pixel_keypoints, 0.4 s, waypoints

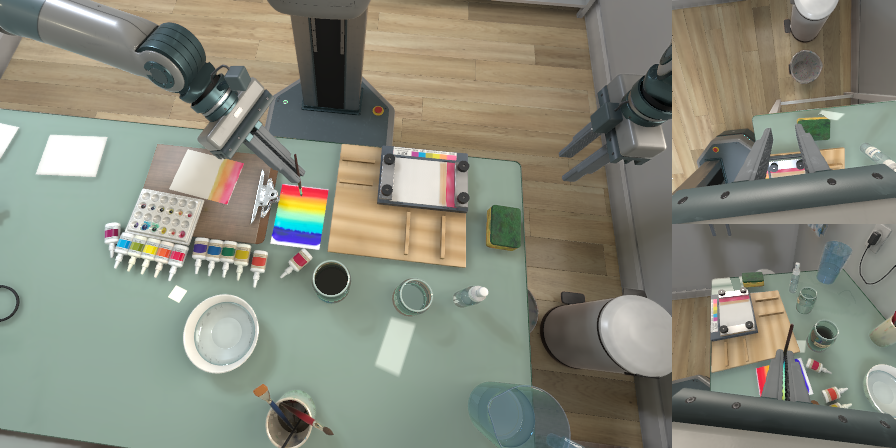R -76 -93 642, 59 54 60, -48 83 -27, 5. L 445 -114 659, 1 32 95, -8 95 -31, 40. Base. Camera 770, -1 -32 -95

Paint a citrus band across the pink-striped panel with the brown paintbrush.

R491363493535413498533426499 L780355500734431500730389500 B500500500
